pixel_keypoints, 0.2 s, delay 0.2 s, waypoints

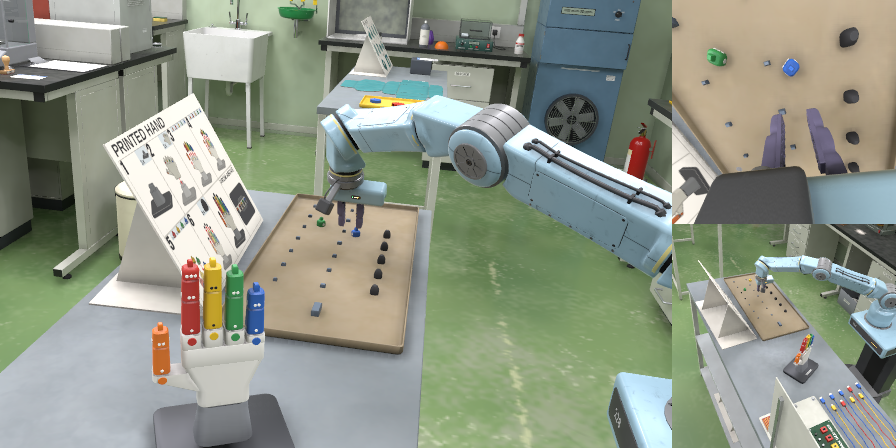R 17 -9 1320, -1 82 57, 98 13 -18, 23. Base. Camera 1430, 7 -93 -37

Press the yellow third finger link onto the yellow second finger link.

R509414501497490501518494501 B503410498
